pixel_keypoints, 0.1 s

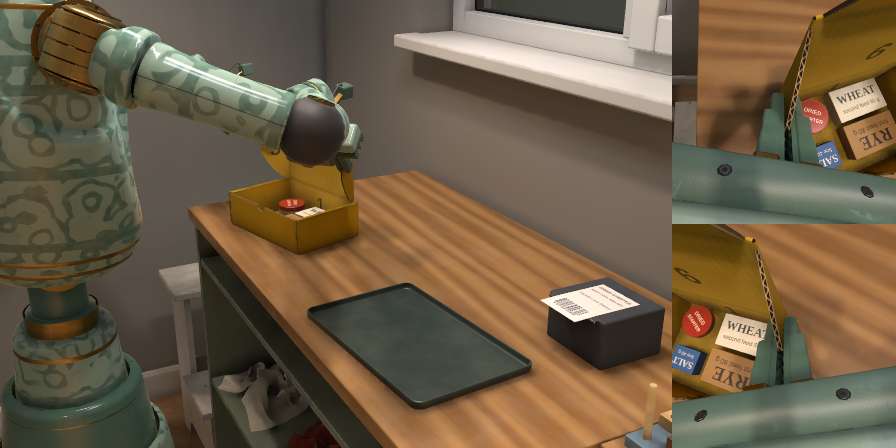R 16 -111 1562, 29 42 86, 92 11 -37, 3. L -140 -175 1745, 72 59 35, 17 34 -93, 3. Base. Camera 605, -3 -94 -35

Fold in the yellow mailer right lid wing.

R473361512500411505507414504 L395326483437379497435376493 B500500500
